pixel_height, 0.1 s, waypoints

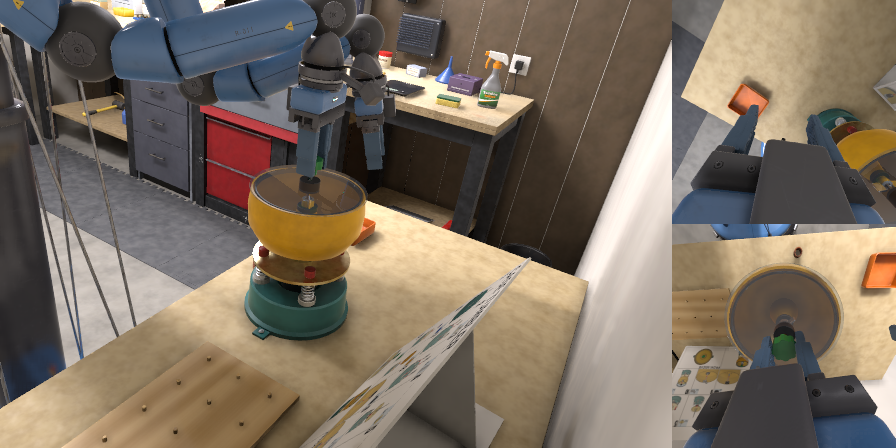R -1 293 746, 0 100 0, 41 0 91, 32. L 122 338 943, 26 97 -4, -14 -1 -99, 70. Camera 572, 6 47 88, 99 -12 0

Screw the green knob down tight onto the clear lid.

R312163277500500499468 L375155233500501499500
